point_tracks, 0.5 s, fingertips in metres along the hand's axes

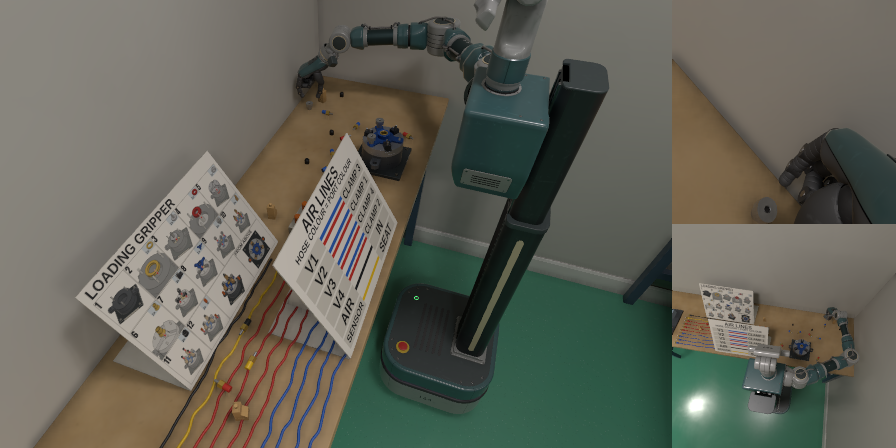R -91 -456 1546, -1 68 74, -100 -5 4, 24, tips 15 20 124, 15 74 125, 6 43 74, -10 40 66, -21 39 60. Base. Camera 884, 0 -68 -73
0: (307.8, 61.1, 1.458)
1: (315.3, 93.6, 1.545)
2: (302.9, 93.1, 1.547)
3 thumb: (0.015, 0.020, 0.124)
4 index: (0.015, 0.074, 0.125)
5 middle: (0.006, 0.043, 0.074)
6 ring: (-0.010, 0.040, 0.066)
7 little: (-0.021, 0.039, 0.060)
base: (0.000, 0.000, 0.000)

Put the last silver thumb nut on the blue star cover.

0: (306.8, 65.8, 1.475)
1: (314.5, 97.8, 1.562)
2: (302.3, 97.3, 1.564)
5 middle: (0.006, 0.043, 0.075)
7 little: (-0.021, 0.040, 0.060)
